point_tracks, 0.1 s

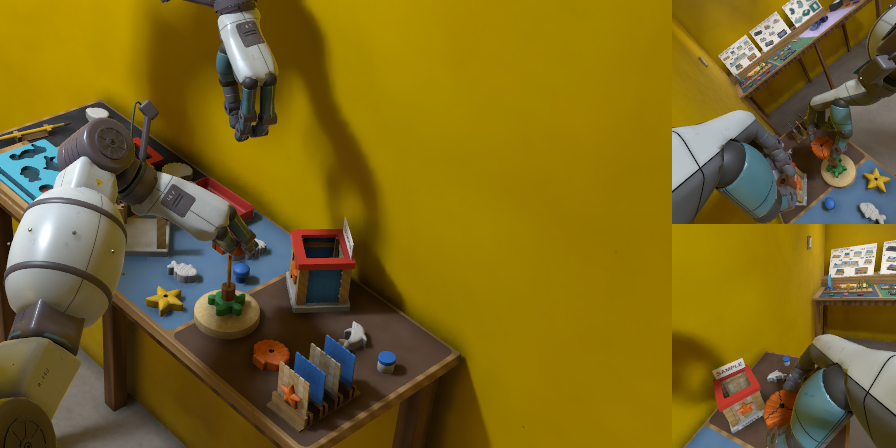R -160 19 1683, 30 39 87, 79 41 -45, 34, tips 21 20 153, 21 94 155, 9 55 79. L -142 -153 1720, -10 81 58, -57 -52 63, 11, tips 22 -40 153, 34 -72 155, 9 -71 154. Base. Camera 1166, 10 -81 -58
0: (195.7, 203.7, 1.578)
1: (214.9, 228.3, 1.695)
2: (241.8, 243.1, 1.671)
3: (0.021, 0.020, 0.153)
4: (0.021, 0.094, 0.155)
5: (0.009, 0.055, 0.079)
10: (246.3, 53.0, 1.650)
11: (237.1, 118.5, 1.730)
12: (247.6, 127.8, 1.710)
13: (0.022, -0.040, 0.153)
14: (0.034, -0.072, 0.155)
15: (0.009, -0.071, 0.154)
base: (0.000, 0.000, 0.000)

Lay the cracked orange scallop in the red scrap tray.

0: (191.1, 178.6, 1.588)
1: (210.9, 208.6, 1.702)
2: (231.0, 218.5, 1.685)
3: (0.022, 0.031, 0.152)
4: (0.023, 0.084, 0.154)
5: (0.009, 0.055, 0.078)
10: (246.3, 52.7, 1.650)
11: (238.9, 119.9, 1.726)
12: (245.7, 125.9, 1.714)
13: (0.024, -0.049, 0.150)
14: (0.033, -0.066, 0.153)
15: (0.009, -0.067, 0.153)
